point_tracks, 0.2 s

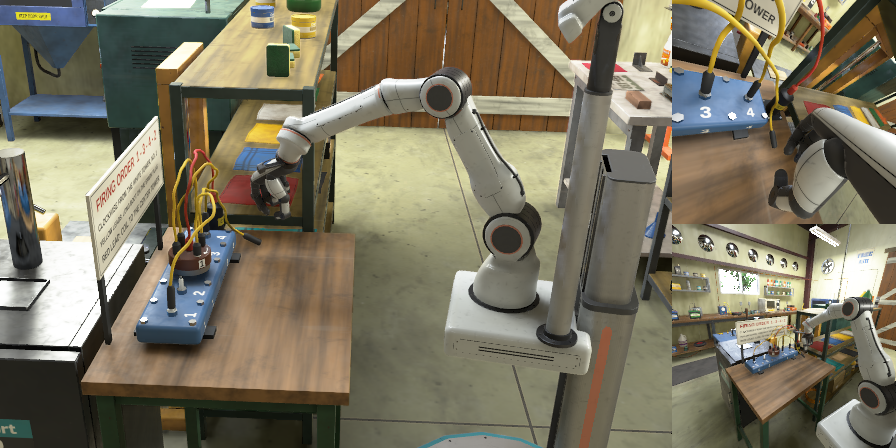R -175 -19 2096, 11 90 42, -66 -25 71, 16, tips 24 40 155, 24 93 157, 9 62 106, -14 57 94, -30 55 85. Base. Camera 1007, 2 -90 -43
0: (266.1, 176.4, 2.045)
1: (276.3, 217.7, 2.083)
2: (268.7, 214.6, 2.109)
3: (0.024, 0.040, 0.155)
4: (0.024, 0.093, 0.157)
5: (0.009, 0.062, 0.106)
6: (-0.014, 0.057, 0.094)
7: (-0.030, 0.055, 0.085)
base: (0.000, 0.000, 0.000)

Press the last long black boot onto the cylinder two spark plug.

0: (252.6, 179.9, 2.075)
1: (265.6, 218.7, 2.123)
2: (259.1, 214.9, 2.149)
3: (0.025, 0.040, 0.155)
4: (0.025, 0.094, 0.156)
5: (0.008, 0.062, 0.106)
7: (-0.030, 0.056, 0.084)
